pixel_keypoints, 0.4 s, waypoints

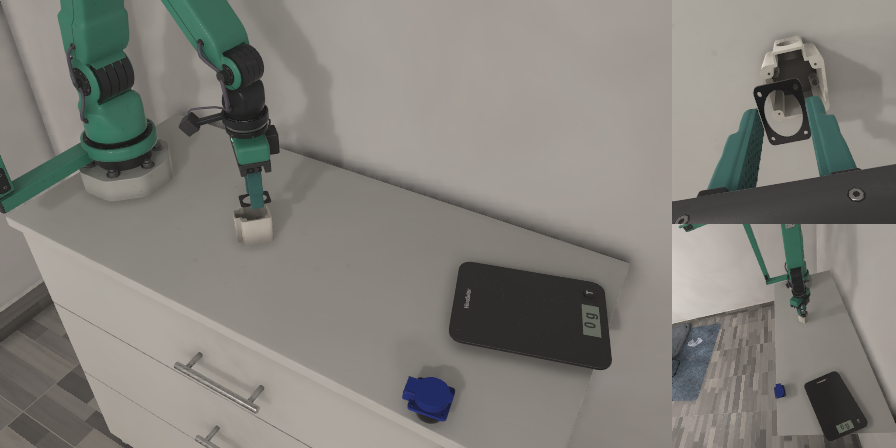R -133 -50 990, 1 78 63, -28 -60 75, 33. Camera 679, -1 -78 -63

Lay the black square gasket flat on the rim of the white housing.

R410360509420468510414444506
